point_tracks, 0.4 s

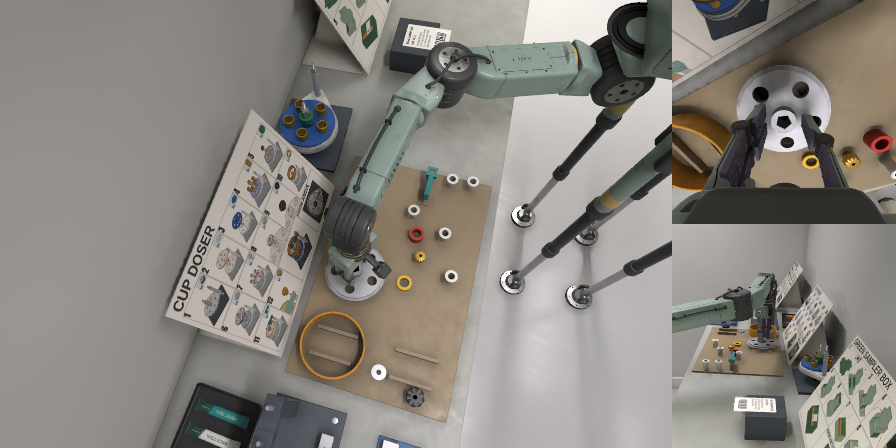R 40 90 939, 7 38 92, 67 -70 24, 45. Base. Camera 961, -7 -38 -92
0: (352.0, 246.5, 0.828)
1: (343.7, 276.2, 0.931)
2: (363.7, 254.1, 0.947)
base: (0.000, 0.000, 0.000)

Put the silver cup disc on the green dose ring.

0: (352.3, 247.5, 0.833)
1: (347.1, 273.6, 0.938)
2: (360.9, 258.4, 0.949)
